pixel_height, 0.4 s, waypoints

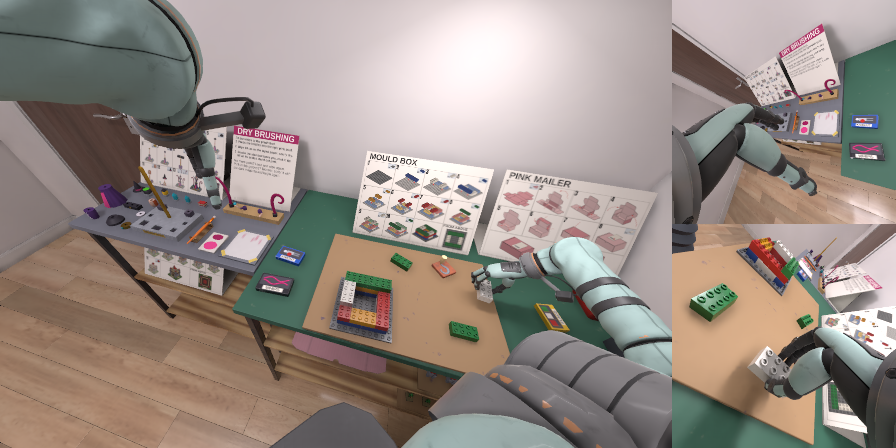R 452 538 348, 0 100 0, -92 0 39, 27, tips 13 19 104, 17 58 105, 3 59 105. L -188 202 302, 0 100 0, 52 0 -86, 81, tips 13 10 103, 18 -89 104, 3 -90 105. Base. Camera 599, 3 67 74, 100 -5 0

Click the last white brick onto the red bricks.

R444286096500490500486t501510498i500493498m500497499 L209185397 B500500500
